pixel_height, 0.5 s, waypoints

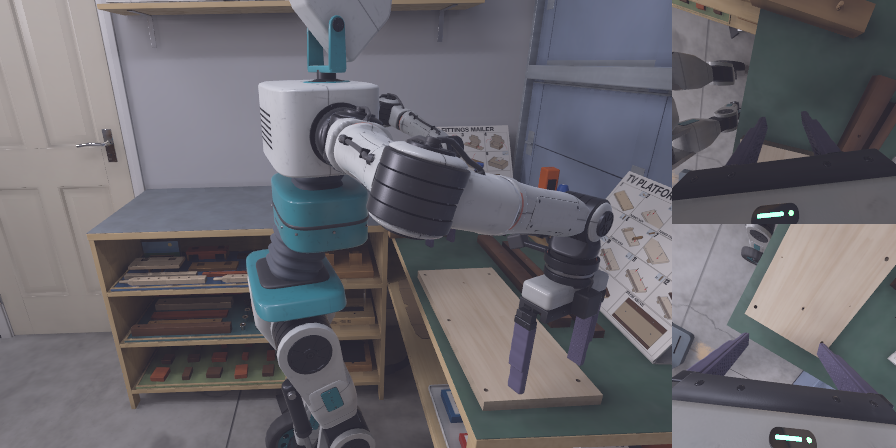R 329 463 537, 0 100 0, 89 0 45, 128. L 285 473 1081, -1 100 1, 89 0 45, 64. Base. Camera 542, -1 36 93, 100 2 0

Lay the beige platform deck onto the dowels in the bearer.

R553389053500540500500 L451253051500540500516 B500500500
